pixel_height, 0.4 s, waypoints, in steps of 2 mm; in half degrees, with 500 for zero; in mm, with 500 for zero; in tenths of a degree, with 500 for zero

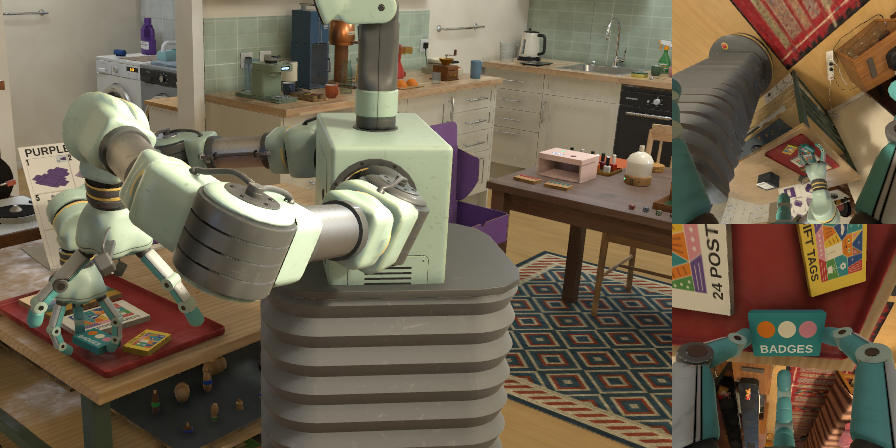R -436 659 1349, 0 100 0, 39 0 -92, 70, tips 0 -46 147, 44 27 147, -28 16 145. L -260 418 971, -2 98 21, -81 10 -57, 142, tips 0 109 127, 95 -55 129, -95 -55 129. Base. Camera 1587, 1 30 95, 100 -3 0

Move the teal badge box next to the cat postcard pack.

R093317471500508500477t500511498i488486498m502499499 L123302584t500500500i501500499m500500500 B500500500
